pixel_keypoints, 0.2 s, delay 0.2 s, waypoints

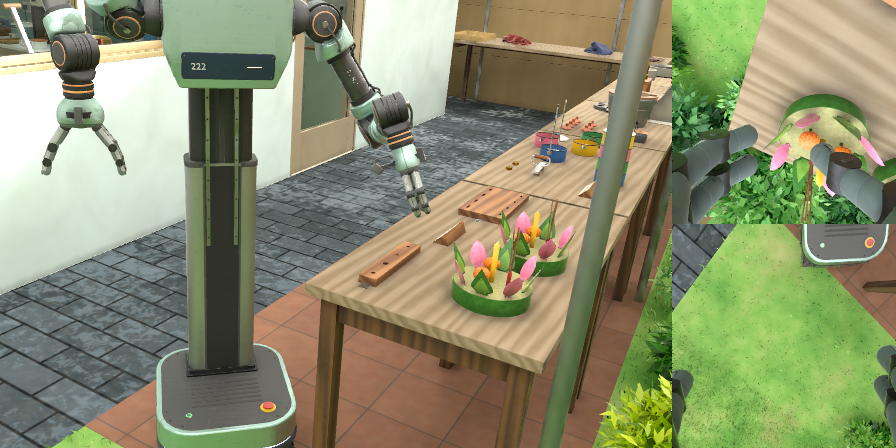R -522 -118 1398, -6 93 37, 97 -4 25, 126, tips 0 -75 146, 12 74 147, -12 74 147. L 199 -40 1559, 32 94 11, 17 -17 97, 37, tips 0 28 145, 12 -27 147, -12 -27 146. Base. Camera 763, 6 -93 -37

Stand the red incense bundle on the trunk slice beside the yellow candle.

R245329499212415499286413499m500500500 L566400501583471498582476502t500500500i500500500m500500500 B499500500
